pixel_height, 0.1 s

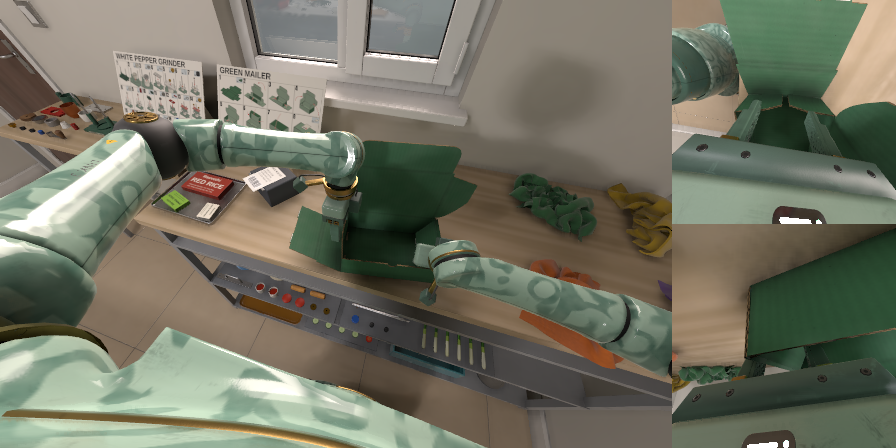R 251 519 309, 22 79 57, -95 6 30, 44. L 10 459 359, 1 100 0, 30 -1 95, 62. Base. Head 17 52. Camera 564, 0 78 62, 100 0 0

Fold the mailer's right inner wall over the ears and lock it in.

R433255042499500496460 L337223120500500500500 E499500
